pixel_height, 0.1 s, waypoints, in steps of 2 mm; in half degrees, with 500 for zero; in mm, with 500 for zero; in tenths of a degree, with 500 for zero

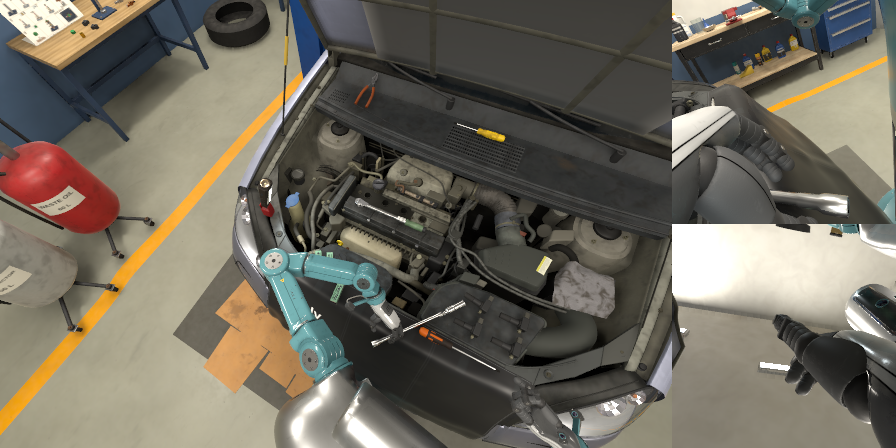R 375 710 -3, 5 -86 52, -98 6 19, 0, tips 65 96 80, 23 80 105, 5 84 111. L 81 1085 176, -15 92 -37, -85 7 52, 46, tips 15 -16 124, 21 -77 125, 4 -77 125. Base. Camera 2006, -6 88 48, 100 7 0

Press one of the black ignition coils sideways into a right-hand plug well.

R557396648t500499500i500500500m500500500 L389315486509475489499t500500500i499499500m500500500 B500500500
